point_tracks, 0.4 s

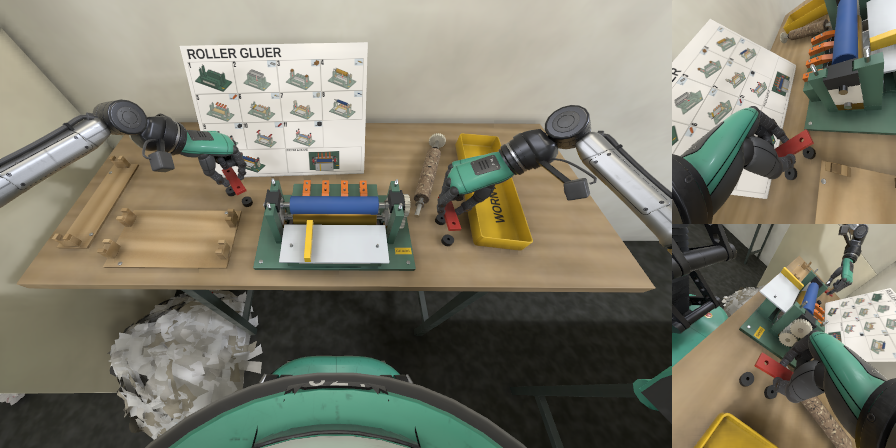R 246 -29 542, -4 54 84, -100 -1 -4, 8, tips 15 31 124, 15 65 125, 6 44 65, -10 40 58, -21 40 53. L -237 -105 584, 2 53 85, -80 51 -30, 8, tips 15 -30 124, 16 -63 126, 6 -44 66, -10 -40 58, -21 -40 53. Base. Head 0 50. Camera 1299, 0 -55 -84
0: (479.1, 168.8, 0.441)
1: (456.8, 209.5, 0.542)
2: (443.9, 209.4, 0.541)
3: (0.015, 0.031, 0.124)
4: (0.015, 0.065, 0.125)
5: (0.006, 0.044, 0.065)
6: (-0.010, 0.040, 0.058)
7: (-0.021, 0.040, 0.053)
10: (208.5, 134.4, 0.482)
11: (226.1, 180.3, 0.580)
12: (237.6, 174.5, 0.588)
13: (0.015, -0.030, 0.124)
14: (0.016, -0.063, 0.126)
15: (0.006, -0.044, 0.066)
16: (-0.010, -0.040, 0.058)
17: (-0.021, -0.040, 0.053)
base: (0.000, 0.000, 0.000)
head: (0.002, 0.878)

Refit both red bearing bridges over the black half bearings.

0: (460.5, 144.0, 0.397)
1: (437.5, 193.4, 0.498)
2: (427.4, 193.1, 0.497)
3: (0.016, 0.047, 0.119)
4: (0.018, 0.050, 0.120)
5: (0.006, 0.045, 0.062)
6: (-0.011, 0.042, 0.057)
7: (-0.021, 0.041, 0.052)
10: (220.3, 122.6, 0.414)
11: (239.7, 175.5, 0.514)
12: (249.5, 172.7, 0.517)
13: (0.016, -0.047, 0.119)
14: (0.018, -0.045, 0.119)
15: (0.006, -0.044, 0.063)
16: (-0.010, -0.041, 0.056)
17: (-0.021, -0.040, 0.051)
